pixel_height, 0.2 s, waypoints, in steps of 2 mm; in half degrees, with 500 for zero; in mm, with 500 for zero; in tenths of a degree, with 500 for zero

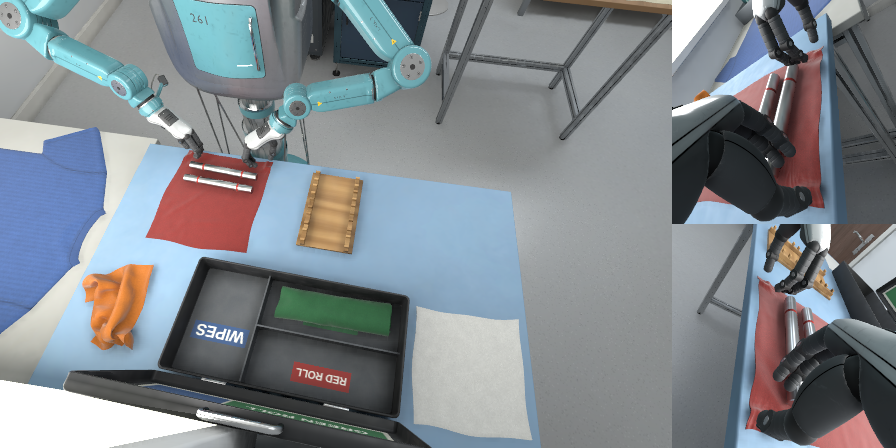R -397 801 662, 5 100 -4, 82 -7 -56, 33, tips 14 23 124, 21 71 125, 4 71 125. L -189 798 628, -6 100 -2, 92 6 39, 33, tips 15 -23 124, 22 -71 126, 4 -71 125. Base. Camera 1683, 3 89 46, 100 -3 0

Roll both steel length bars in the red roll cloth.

R192149438501501500501t500499500i500500500m500500500 L261159439500501500500t500500500i500500500m500500500 B500501500
